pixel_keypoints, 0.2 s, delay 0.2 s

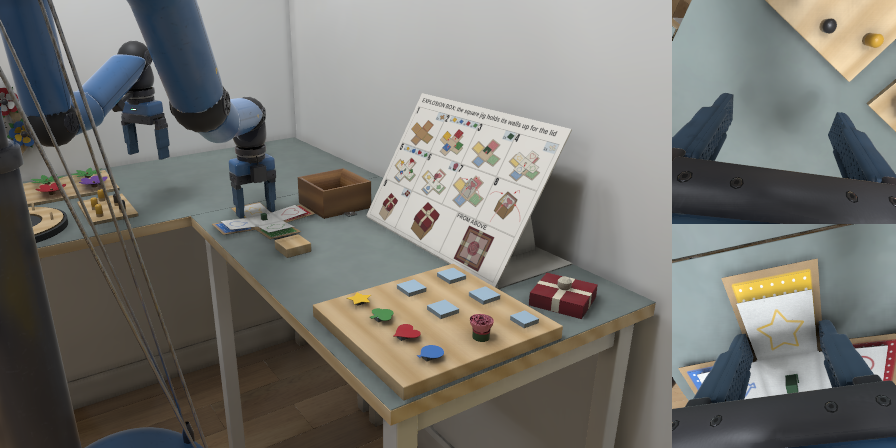R -187 -34 1491, 3 93 38, 87 -21 45, 66. L -459 -178 1567, 3 93 37, -86 -17 49, 94. Base. Camera 533, -3 -93 -37

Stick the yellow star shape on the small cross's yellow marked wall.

R414385493 L306317500 B500500500
